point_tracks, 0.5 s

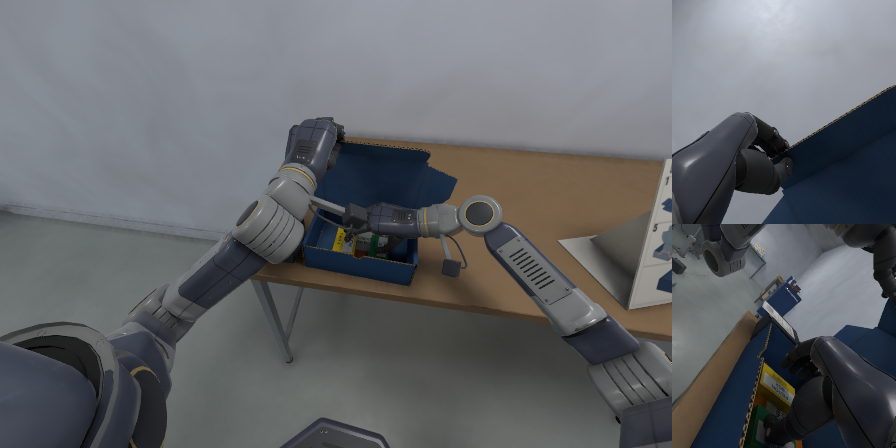R 65 44 590, -41 44 79, -88 -43 -22, 63, tips 15 9 121, 21 87 125, 4 87 126, -13 87 121, -28 89 109. L 0 -144 492, 28 -22 93, -12 96 26, 0, tips 16 -49 120, 21 -61 126, 4 -60 126, -13 -60 123, -28 -54 109. Base. Head 13 45. Camera 1308, 0 -70 -71
0: (395.4, 217.8, 0.495)
1: (379.1, 249.6, 0.599)
2: (347.7, 234.6, 0.581)
3: (0.015, 0.009, 0.121)
4: (0.021, 0.087, 0.125)
5: (0.004, 0.087, 0.126)
6: (-0.013, 0.087, 0.121)
7: (-0.028, 0.089, 0.109)
10: (312.2, 142.3, 0.380)
11: (334.6, 152.0, 0.495)
12: (335.9, 141.1, 0.490)
13: (0.016, -0.049, 0.120)
14: (0.021, -0.061, 0.126)
15: (0.004, -0.060, 0.126)
16: (-0.013, -0.060, 0.123)
17: (-0.028, -0.054, 0.109)
base: (0.000, 0.000, 0.000)
head: (0.234, 0.792)

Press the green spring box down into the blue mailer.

0: (394.4, 220.9, 0.503)
1: (380.4, 253.4, 0.608)
2: (344.8, 236.1, 0.586)
3: (0.021, -0.004, 0.121)
5: (0.004, 0.086, 0.126)
10: (314.7, 191.7, 0.437)
11: (335.6, 175.4, 0.543)
12: (336.2, 166.0, 0.533)
13: (0.017, -0.059, 0.116)
14: (0.020, -0.049, 0.122)
15: (0.004, -0.052, 0.123)
16: (-0.012, -0.055, 0.121)
17: (-0.028, -0.055, 0.109)
head: (0.232, 0.792)
